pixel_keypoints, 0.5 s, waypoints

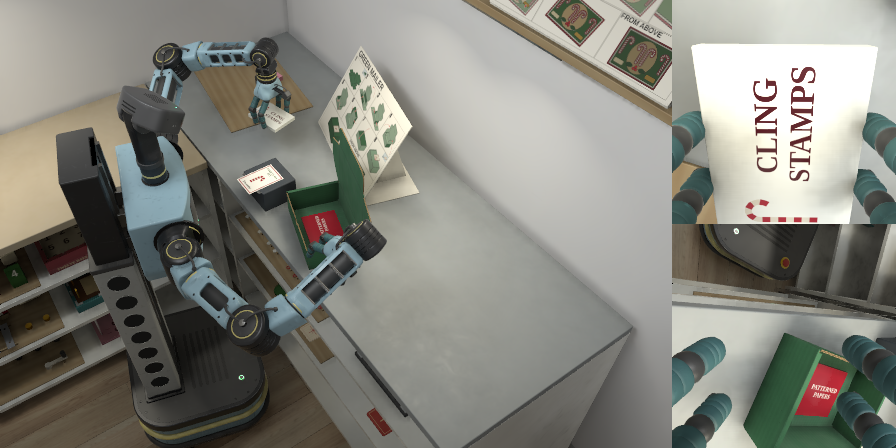R -24 94 1594, -40 27 88, -61 -79 -3, 63, tips 18 -39 131, 19 40 131, -19 40 131, -19 -40 131. L -200 -337 2043, 2 67 74, -67 55 -49, 79, tips 19 48 131, 19 -48 131, -19 -48 131, -19 48 131. Base. Camera 1394, -2 -68 -73

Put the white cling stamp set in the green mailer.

R509540500500579500478536500t500500500i500500499m500501499r500500500 L464353430453408439480396426t500487500i500521500m500521500r500479500 B500500500
